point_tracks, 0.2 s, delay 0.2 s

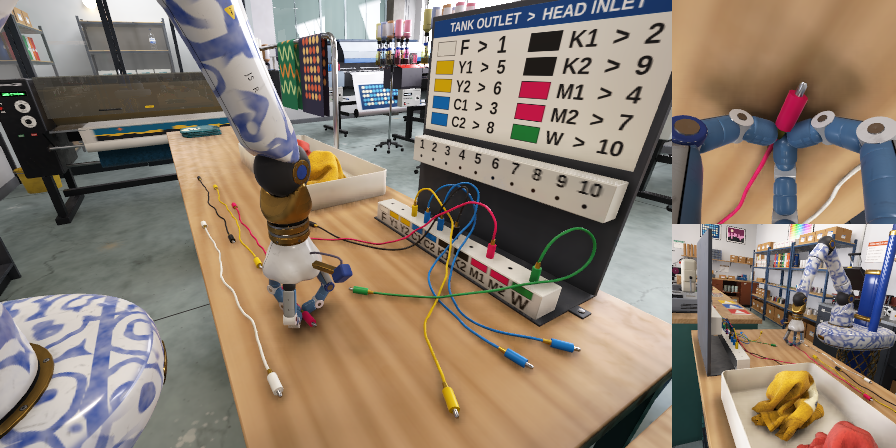R -62 152 543, 4 90 44, -89 23 -39, 3, tips 0 -14 131, 10 6 131, -3 3 131. Base. Camera 1190, -3 -90 -44
0: (290.8, 252.4, 0.490)
1: (304.2, 312.1, 0.547)
2: (291.0, 316.9, 0.538)
3: (0.000, -0.014, 0.131)
4: (0.010, 0.006, 0.131)
5: (-0.003, 0.003, 0.131)
base: (0.000, 0.000, 0.000)

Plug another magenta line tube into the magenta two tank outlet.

0: (310.6, 219.3, 0.451)
1: (321.8, 287.8, 0.507)
2: (309.9, 291.8, 0.499)
3: (0.000, -0.010, 0.130)
4: (0.007, 0.004, 0.129)
5: (0.002, -0.002, 0.128)
